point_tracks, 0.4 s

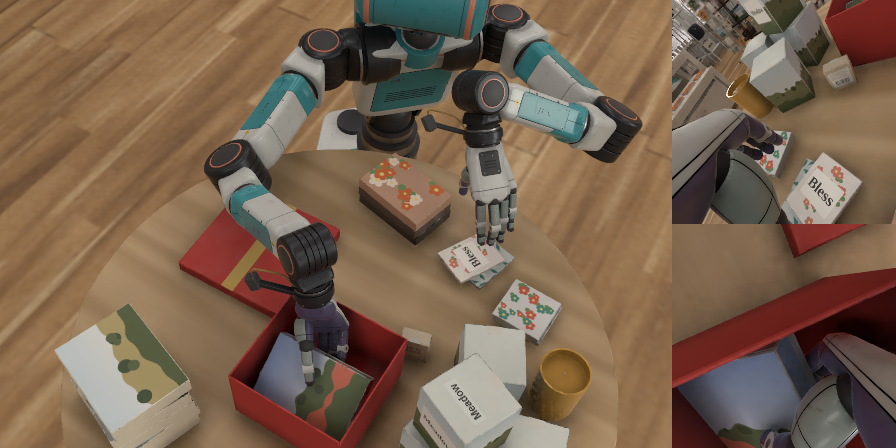R -38 241 1244, 0 100 -9, 19 9 98, 33, tips 12 19 122, 18 67 123, 4 66 123, -13 65 120, -28 65 108. L 243 -17 1366, -1 59 80, -23 -78 58, 93, tips 15 10 122, 21 -103 119, 4 -105 123, -13 -106 119, -28 -102 98. Camera 1204, 1 -60 -80
0: (311.6, 298.5, 1.255)
1: (307.5, 375.6, 1.218)
2: (314.9, 372.3, 1.270)
3: (0.012, 0.019, 0.122)
4: (0.018, 0.067, 0.123)
5: (0.004, 0.066, 0.123)
6: (-0.013, 0.065, 0.120)
7: (-0.028, 0.065, 0.108)
10: (484.5, 168.9, 1.270)
11: (462.8, 188.9, 1.399)
12: (483.9, 239.0, 1.333)
13: (0.015, 0.010, 0.122)
14: (0.021, -0.103, 0.119)
15: (0.004, -0.105, 0.123)
16: (-0.013, -0.106, 0.119)
17: (-0.028, -0.102, 0.098)

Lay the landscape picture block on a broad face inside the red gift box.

0: (311.0, 298.0, 1.249)
1: (307.4, 376.6, 1.216)
2: (318.9, 369.0, 1.280)
3: (0.015, 0.014, 0.122)
4: (0.019, 0.076, 0.123)
5: (0.004, 0.076, 0.123)
6: (-0.012, 0.076, 0.119)
7: (-0.027, 0.076, 0.107)
10: (485.0, 169.0, 1.270)
11: (463.2, 189.0, 1.399)
12: (484.3, 239.1, 1.333)
